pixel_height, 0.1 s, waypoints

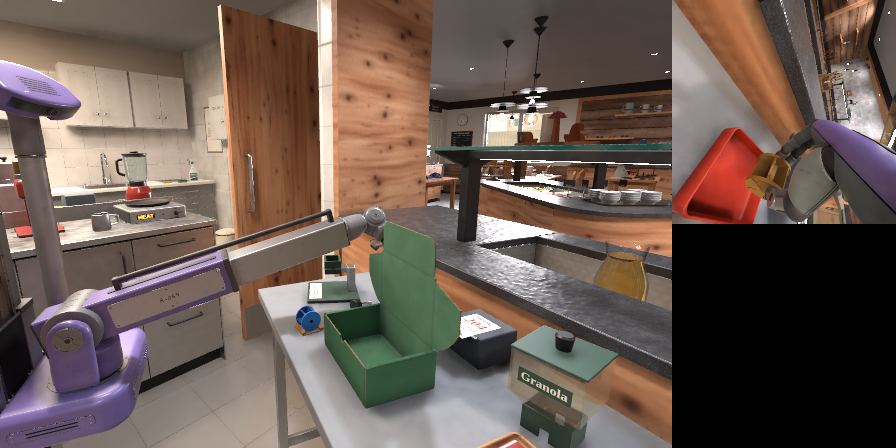R 232 385 933, 6 82 -57, 99 0 11, 35, tips 15 20 122, 24 70 123, 6 70 123, -8 29 64, -17 31 56. Base. Camera 482, 0 21 98, 100 1 0

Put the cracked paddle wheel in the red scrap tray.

R416287087501500500486t502524493i498487497m500488496r500500499l501500502 B500500500
